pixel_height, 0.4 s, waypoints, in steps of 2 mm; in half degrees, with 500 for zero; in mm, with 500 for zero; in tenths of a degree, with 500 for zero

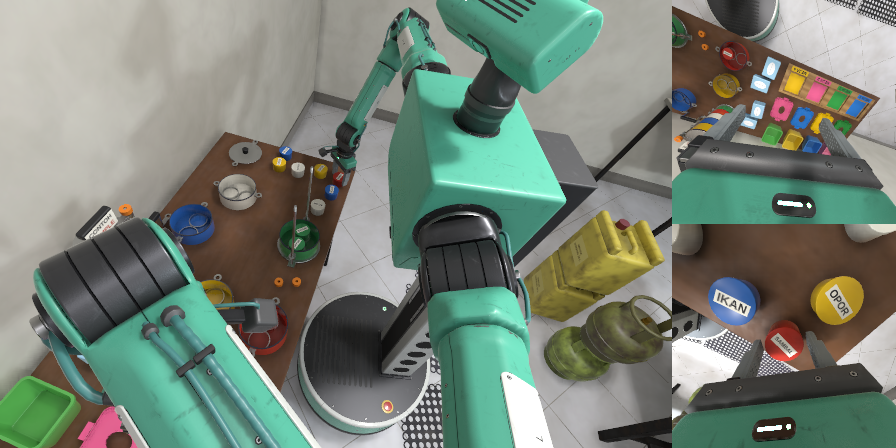R 144 950 999, -1 100 0, -52 0 85, 64. L -118 434 111, -1 100 -1, -6 -1 -100, 110. Base. Camera 1747, 11 78 62, 99 -13 0

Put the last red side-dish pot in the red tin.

R339177396500500500500 L183370657500500500500 B500500500
